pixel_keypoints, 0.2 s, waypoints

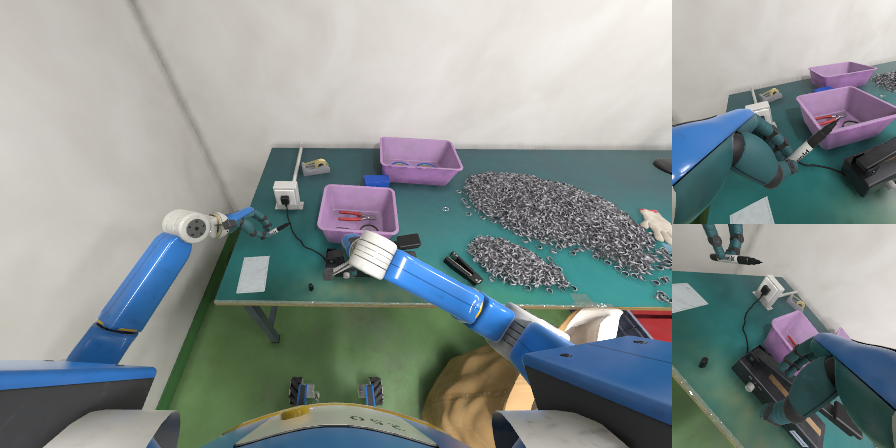R 39 109 627, 1 66 75, -14 -74 65, 53, tips 15 12 125, 21 80 126, 4 80 126. L -209 27 683, 57 54 61, 0 75 -66, 6, tips 17 -38 122, 21 -59 124, 5 -59 124. Base. Head 0 49. Camera 754, 0 -66 -75

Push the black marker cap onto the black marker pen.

R498530542499580545497553528t500507500i500494500m500494500 L398477500430514504432509495t504469483i498523488m500511495 B500500500
